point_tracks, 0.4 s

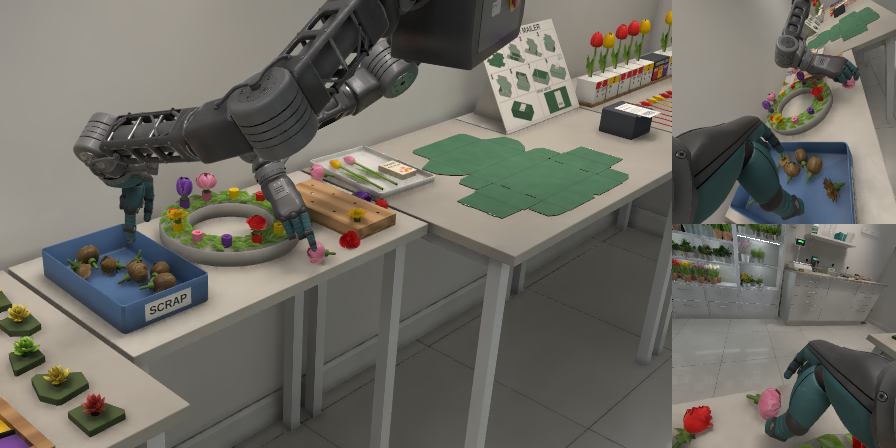R -56 26 1835, 35 80 49, 25 43 -87, 42, tips 15 8 124, 15 85 125, 6 44 74, -10 41 66. L -352 2 1604, -4 90 43, -13 42 -90, 48, tips 15 -4 124, 15 -89 125, 6 -44 74, -10 -40 66. Base. Camera 866, 4 -90 -43
0: (285.5, 188.2, 1.776)
1: (304.3, 229.4, 1.862)
2: (311.0, 242.6, 1.808)
3: (0.015, 0.008, 0.124)
4: (0.015, 0.085, 0.125)
5: (0.006, 0.044, 0.074)
6: (-0.010, 0.041, 0.066)
10: (135.0, 161.8, 1.552)
11: (132.3, 232.2, 1.573)
12: (144.7, 216.2, 1.634)
13: (0.015, -0.004, 0.124)
14: (0.015, -0.089, 0.125)
15: (0.006, -0.044, 0.074)
16: (-0.010, -0.040, 0.066)
base: (0.000, 0.000, 0.000)

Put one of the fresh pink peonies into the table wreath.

0: (291.0, 202.4, 1.794)
1: (310.8, 242.3, 1.879)
2: (317.1, 254.9, 1.829)
3: (0.015, 0.011, 0.125)
4: (0.015, 0.083, 0.125)
5: (0.006, 0.044, 0.075)
6: (-0.010, 0.040, 0.066)
10: (135.2, 161.9, 1.552)
11: (132.5, 232.3, 1.573)
12: (144.8, 216.3, 1.634)
13: (0.015, -0.003, 0.124)
14: (0.015, -0.090, 0.126)
16: (-0.010, -0.040, 0.065)
